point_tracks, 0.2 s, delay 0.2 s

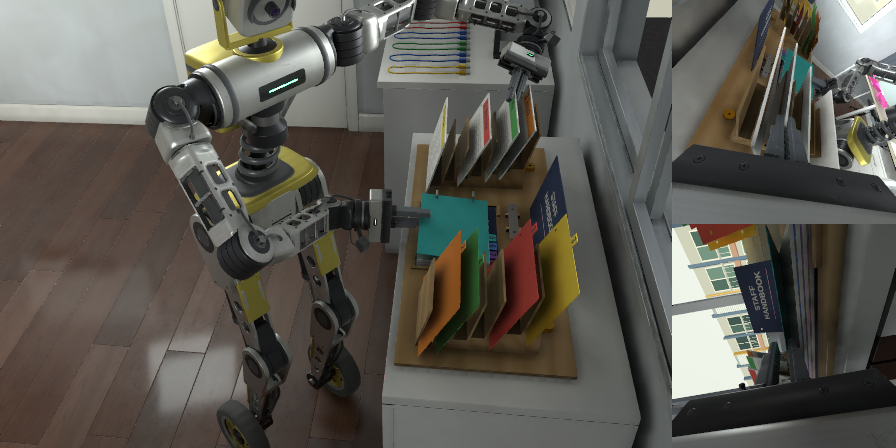R 192 -14 1562, 100 4 -3, -1 83 56, 13. L 418 -298 1699, -34 91 -25, -91 -38 -14, 3. Base. Camera 1894, -5 -78 -62
0: (368.0, 214.8, 1.565)
1: (424.0, 210.3, 1.552)
2: (422.8, 223.0, 1.571)
10: (526.1, 53.4, 1.729)
11: (507.8, 94.5, 1.697)
12: (516.4, 98.5, 1.700)
base: (0.000, 0.000, 0.000)

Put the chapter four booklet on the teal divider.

0: (361.8, 219.9, 1.551)
1: (418.3, 215.4, 1.538)
2: (417.1, 228.1, 1.557)
10: (526.7, 43.5, 1.711)
11: (510.5, 86.1, 1.680)
12: (518.3, 89.2, 1.682)
